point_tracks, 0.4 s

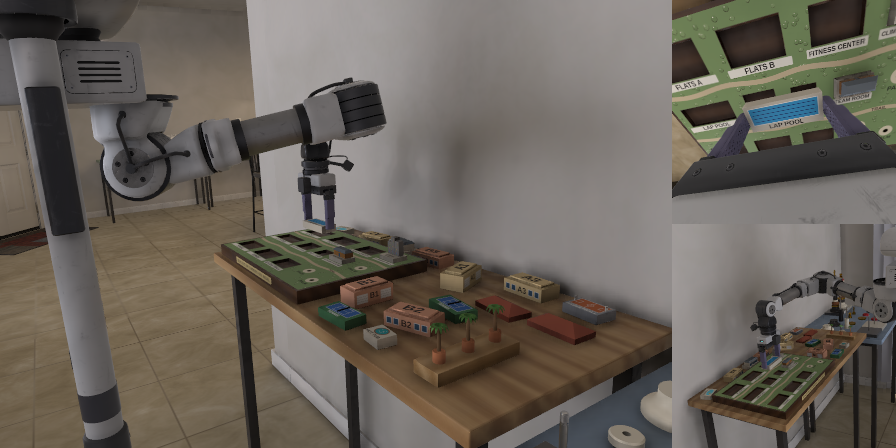R -43 -8 1239, 5 98 21, 52 15 -84, 99. Base. Camera 1178, -5 -98 -21
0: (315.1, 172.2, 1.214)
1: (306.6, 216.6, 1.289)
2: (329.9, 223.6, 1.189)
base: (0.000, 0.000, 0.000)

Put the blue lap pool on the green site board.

0: (296.6, 176.8, 1.296)
1: (290.5, 218.3, 1.368)
2: (309.3, 224.7, 1.276)
